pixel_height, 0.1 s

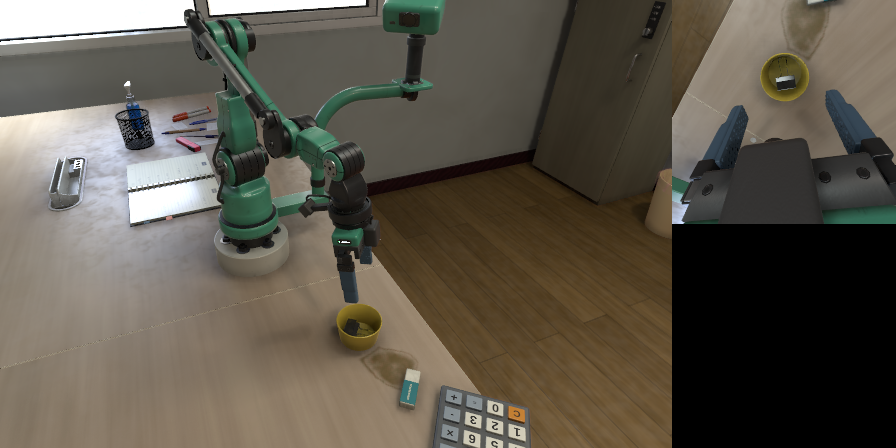R 33 419 477, 13 99 -4, -29 0 -96, 76. Camera 552, 0 57 82, 100 0 0

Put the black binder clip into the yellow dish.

done
